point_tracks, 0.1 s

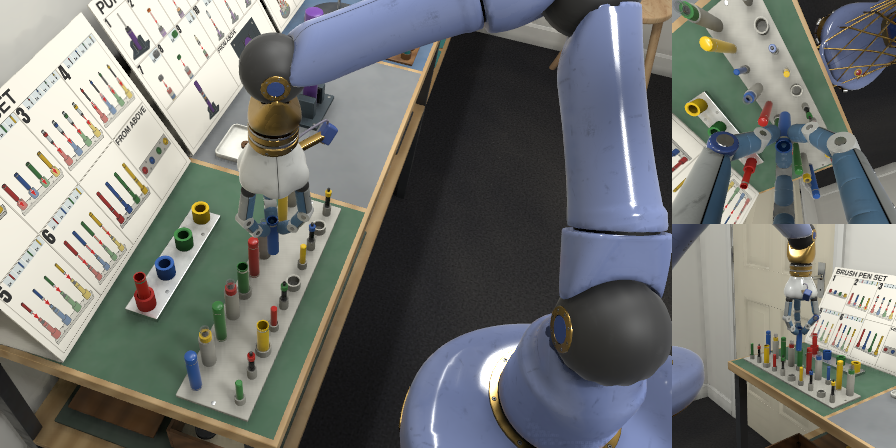R -86 -2 861, -8 65 75, 21 75 -63, 11, tips 0 -13 146, 12 6 145, -12 7 146. Base. Camera 801, 7 -65 -75
0: (272.2, 157.7, 0.771)
1: (270.2, 213.4, 0.871)
2: (273.5, 230.4, 0.852)
3: (0.000, -0.013, 0.146)
4: (0.012, 0.006, 0.145)
5: (-0.012, 0.007, 0.146)
base: (0.000, 0.000, 0.000)

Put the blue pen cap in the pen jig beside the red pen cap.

0: (231.4, 147.7, 0.761)
1: (234.7, 208.2, 0.858)
2: (236.4, 219.2, 0.846)
3: (0.000, -0.004, 0.141)
4: (-0.001, 0.000, 0.140)
5: (0.000, 0.000, 0.138)
